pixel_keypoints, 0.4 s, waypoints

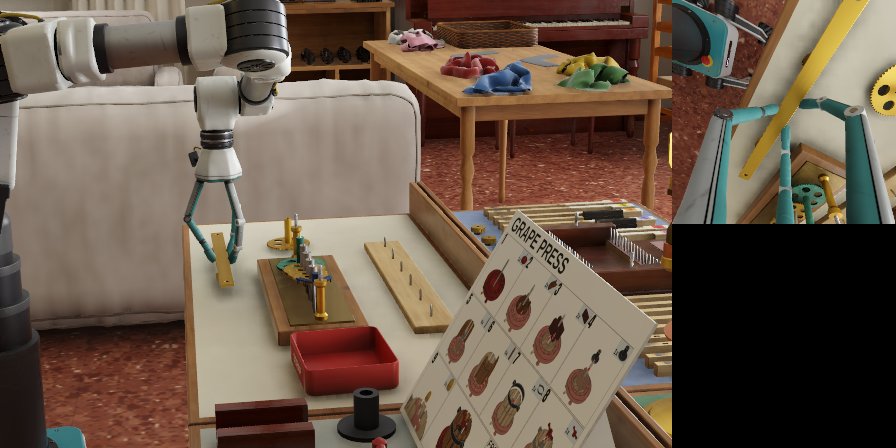R -211 58 2068, 1 97 24, 99 -5 14, 36, tips 0 -15 200, 27 16 199, -22 16 199. Camera 616, -2 -97 -26

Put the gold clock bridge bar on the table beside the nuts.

R383454500368549500401547501t500498500i501500500m498502500
